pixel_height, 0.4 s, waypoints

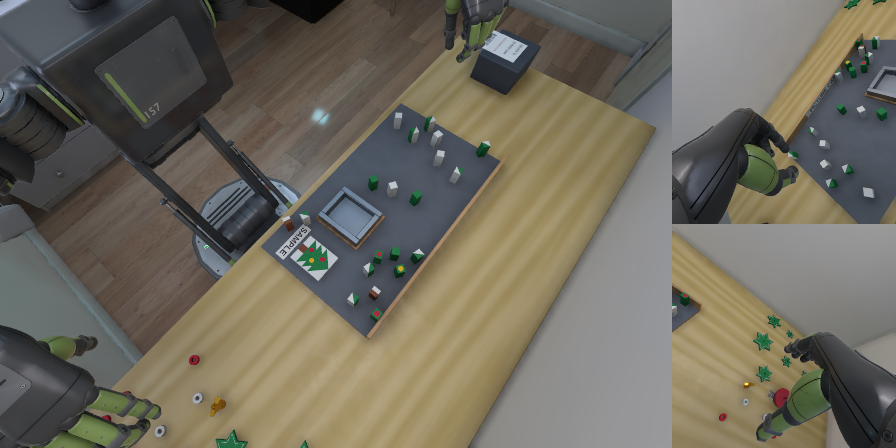R -266 398 -15, 0 100 0, 77 0 -64, 96, tips 15 -12 123, 21 106 124, 4 106 125, -13 107 122, -28 104 102. L 200 419 522, 0 100 0, -43 0 90, 10, tips 15 -29 124, 15 -64 125, 7 -44 74, -10 -40 66, -21 -39 60. Base. Camera 672, -4 92 40, 100 4 0

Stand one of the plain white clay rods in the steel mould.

R115378274 L441119088499488500501t500500500i500500500m500500500r500500500l500500500 B500500500
